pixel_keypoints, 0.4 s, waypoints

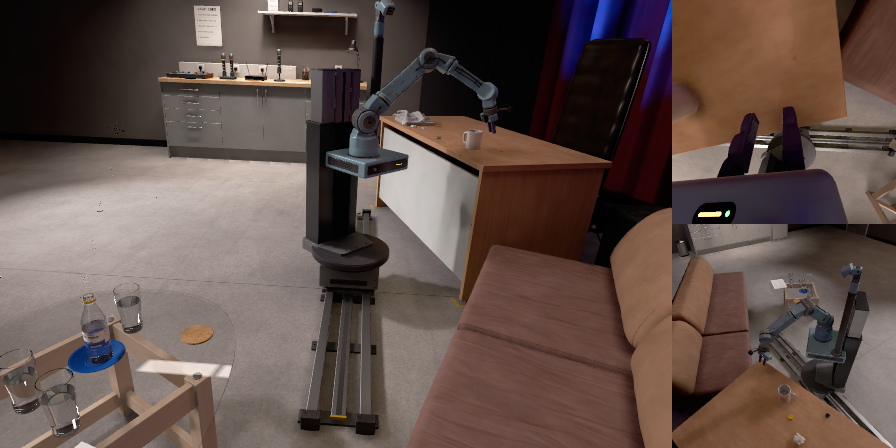R 785 -464 2167, 29 87 40, 14 38 -91, 30. Base. Camera 1290, 3 -93 -38

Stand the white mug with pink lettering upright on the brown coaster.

R652325500653359500658361500 B467534558
